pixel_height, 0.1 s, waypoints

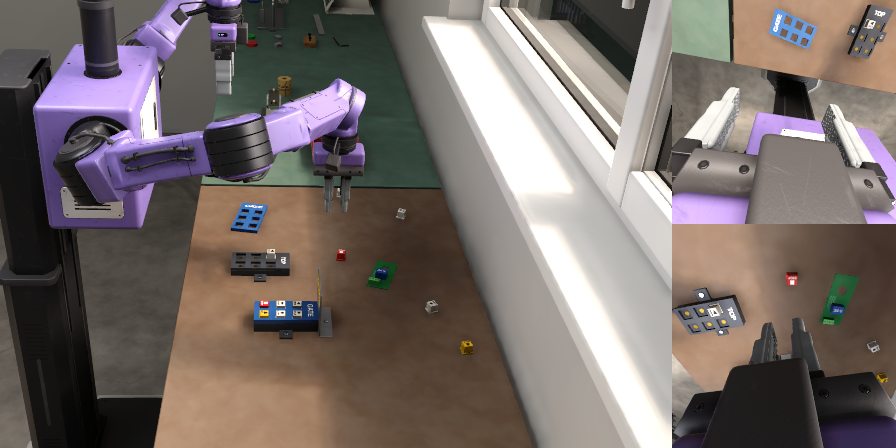R 37 789 1440, 0 100 0, 100 0 5, 20. L -197 610 1622, 0 100 0, 6 0 -100, 94. Base. Camera 931, 2 50 86, 100 -5 0

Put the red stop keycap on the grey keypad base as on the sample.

R335204137 L224078321 B500500500
